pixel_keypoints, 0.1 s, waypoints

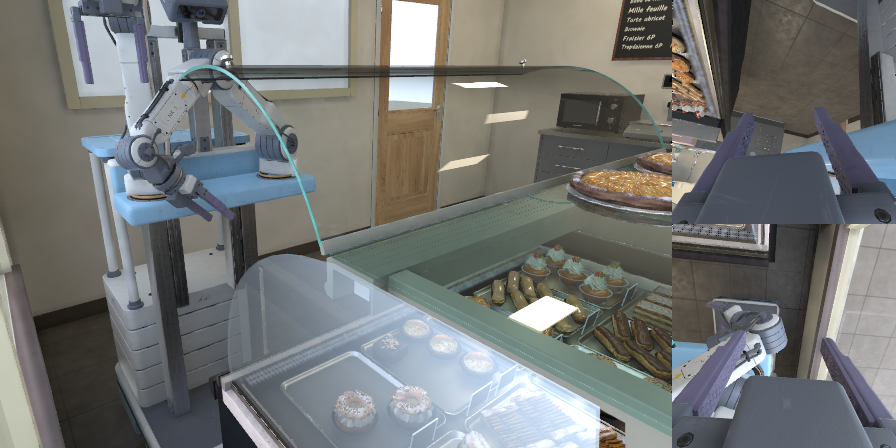R -390 -263 802, 0 94 33, -79 20 -57, 80. L -283 -21 1079, 48 50 72, -84 4 54, 64. Camera 651, 0 -94 -33

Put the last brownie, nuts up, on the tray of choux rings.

R271168500 L358494498381530501407530495
